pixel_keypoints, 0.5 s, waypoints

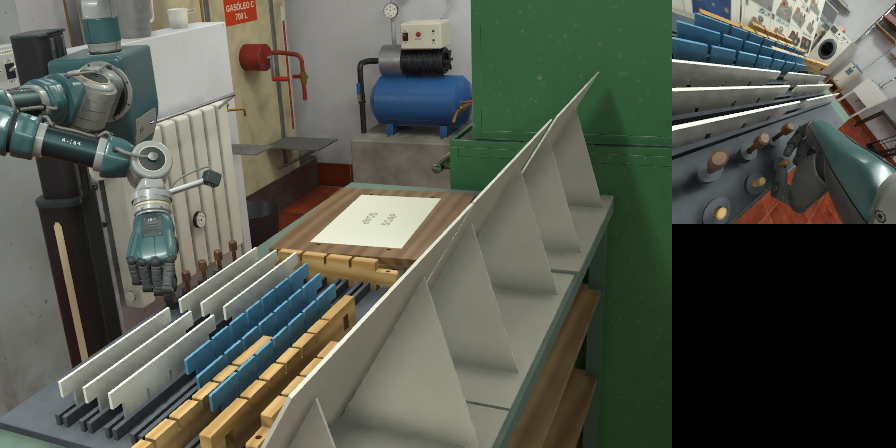R -267 120 1281, 8 94 33, 12 32 -94, 8, tips 17 30 106, 18 63 108, 7 44 73, -10 40 65, -22 39 58. Base. Camera 551, -7 -94 -34

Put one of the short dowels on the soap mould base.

R321490494333587497332600493t500500500i500501500m500500501r500500501l500500501
